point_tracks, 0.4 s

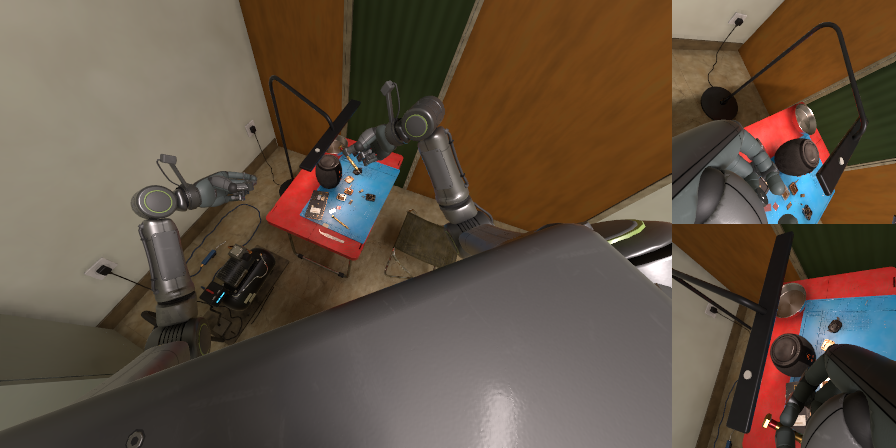R 19 -208 669, -87 37 33, 21 -34 92, 0, tips 21 46 127, 22 65 129, 8 54 75, -12 51 67, -26 50 60. L -226 -122 650, 96 -5 27, 26 43 -87, 11, tips 21 -35 128, 21 -76 130, 8 -51 88, -12 -48 78, -26 -46 71. Camera 804, 0 -52 -85
0: (378.9, 133.4, 0.629)
1: (340.7, 153.7, 0.659)
2: (341.9, 153.3, 0.678)
3: (0.021, 0.046, 0.127)
4: (0.022, 0.065, 0.129)
5: (0.008, 0.054, 0.075)
6: (-0.012, 0.051, 0.067)
7: (-0.026, 0.050, 0.060)
10: (211.3, 180.9, 0.618)
11: (257.0, 182.2, 0.636)
12: (257.4, 179.4, 0.663)
13: (0.021, -0.035, 0.128)
14: (0.021, -0.076, 0.130)
15: (0.008, -0.051, 0.088)
16: (-0.012, -0.048, 0.078)
17: (-0.026, -0.046, 0.071)

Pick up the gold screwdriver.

0: (340.1, 143.5, 0.640)
1: (301.0, 159.4, 0.639)
2: (301.7, 159.2, 0.658)
3: (0.021, 0.052, 0.124)
4: (0.023, 0.059, 0.126)
5: (0.008, 0.053, 0.075)
6: (-0.012, 0.051, 0.066)
7: (-0.025, 0.049, 0.061)
10: (209.1, 193.8, 0.607)
11: (254.4, 185.8, 0.620)
12: (254.6, 183.6, 0.647)
14: (0.021, -0.076, 0.129)
17: (-0.025, -0.046, 0.070)
